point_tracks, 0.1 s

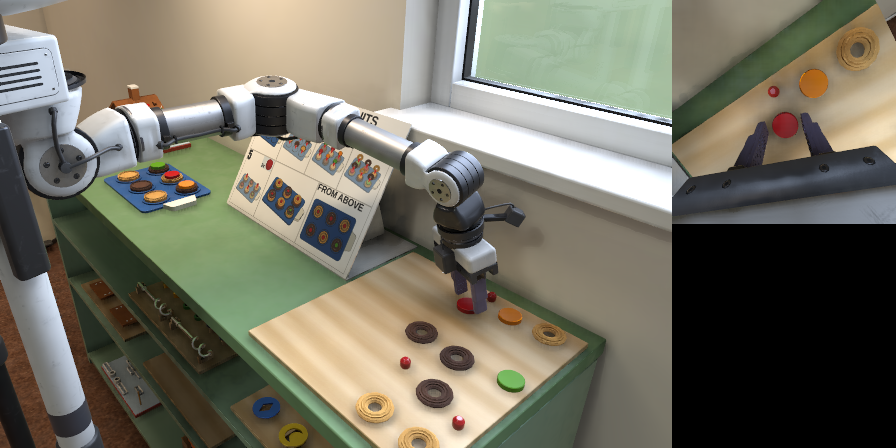R 220 118 912, 23 81 53, 35 44 -83, 46. Camera 560, 0 -89 -46
0: (461.1, 236.1, 0.848)
1: (458.3, 284.0, 0.939)
2: (480.5, 306.1, 0.885)

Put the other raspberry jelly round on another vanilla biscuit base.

0: (460.5, 239.6, 0.852)
1: (457.9, 287.5, 0.943)
2: (479.8, 309.6, 0.888)
